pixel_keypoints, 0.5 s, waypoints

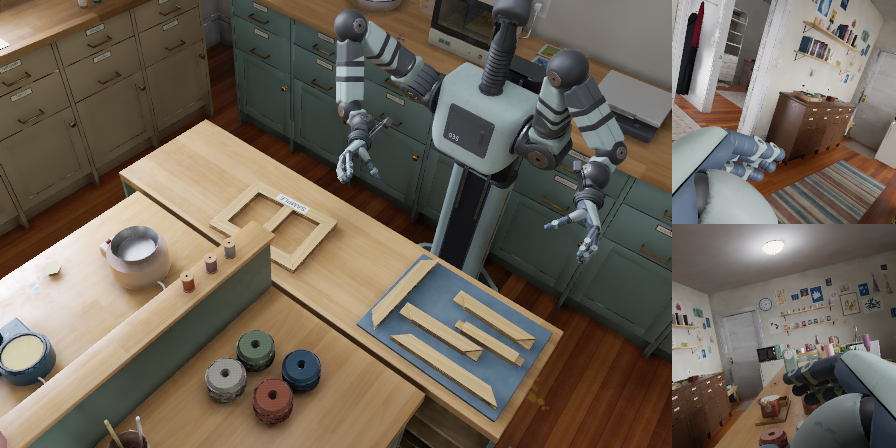R 69 -122 1498, 35 86 -37, -78 4 -63, 81, tips 13 -10 103, 18 89 104, 3 90 105, -11 90 102. L 504 36 1299, -83 55 -10, -47 -60 65, 81, tips 13 10 103, 18 -89 104, 3 -89 105, -11 -90 102. Base. Camera 1303, 6 -68 -73

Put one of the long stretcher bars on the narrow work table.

R509370500540427500511426500 L768479500710502500743544500 B556490529
